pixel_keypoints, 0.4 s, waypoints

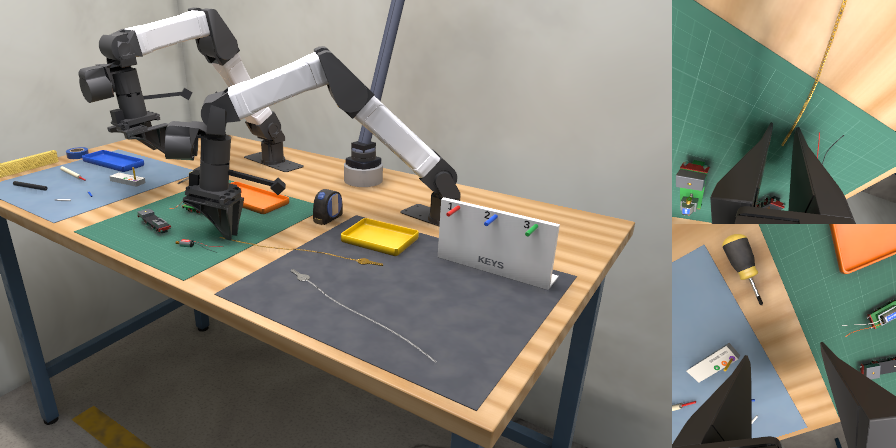R -422 -184 1390, 10 90 42, 65 26 -71, 75. L -214 17 1179, -12 91 39, -28 34 -90, 24. Camera 505, -1 -91 -41

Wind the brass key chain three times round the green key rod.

L399429500392516502399506498
